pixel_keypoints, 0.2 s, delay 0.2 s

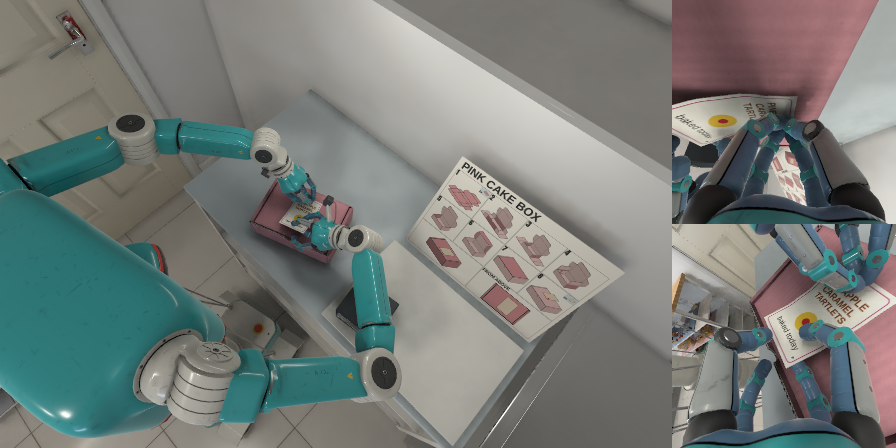R -95 13 1025, -75 -14 65, 50 54 68, 26, tips 0 -25 123, 29 0 123, 0 15 122, -28 0 123. L -76 -70 1074, 44 55 71, -26 -68 68, 0, tips 0 4 124, 6 0 124, 0 -6 123, -7 0 124. Base. Camera 1886, 0 -42 -91

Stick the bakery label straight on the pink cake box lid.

R498516501461500504469512498t500498500i500500500m500495500r500500500 L450424509471460509473467509t500484490i476500484m500520487r521500486 B500500500
